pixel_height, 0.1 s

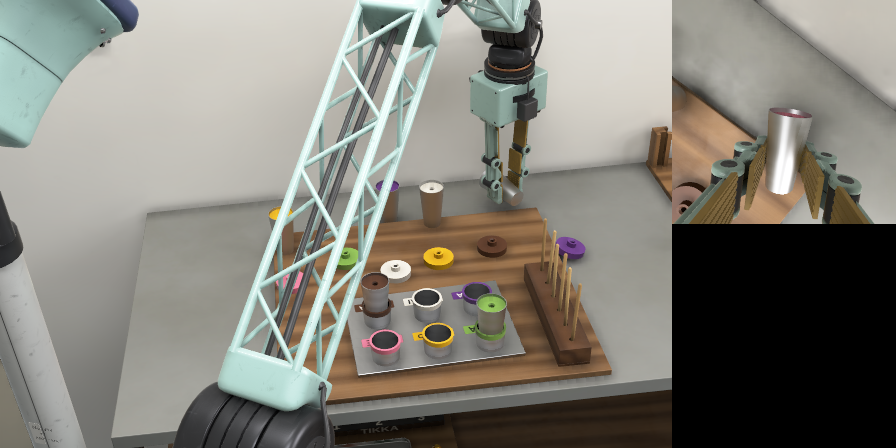R 259 987 1522, 0 100 0, 83 0 55, 38. Base. Camera 1047, -4 57 82, 100 7 0

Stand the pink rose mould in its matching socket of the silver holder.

R503187060500482500493 B500500500
